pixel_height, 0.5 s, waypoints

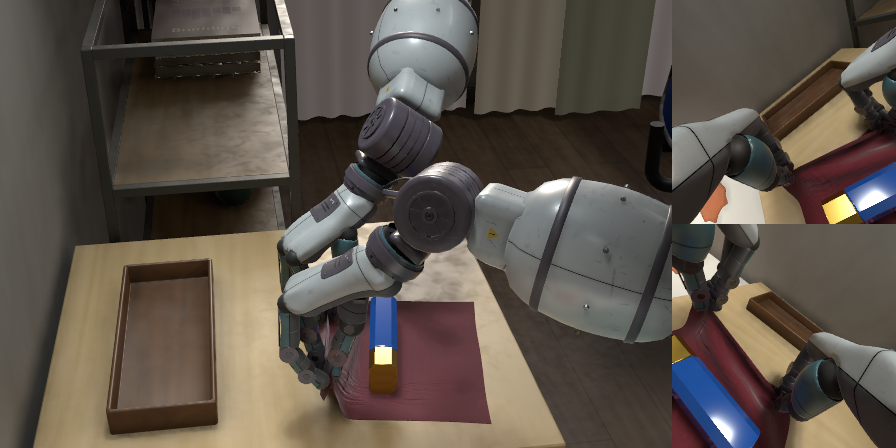R -33 735 1069, 0 100 0, -97 0 -26, 0, tips 21 47 154, 29 64 155, 5 60 154. L -24 688 883, -3 100 -1, 100 3 -3, 0, tips 22 -50 155, 30 -66 156, 6 -61 155. Camera 757, -1 49 87, 100 2 0

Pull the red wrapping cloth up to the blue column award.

R294294037500500500500t502518494i499489496m501496498 L323364070t501480494i499511495m500506497
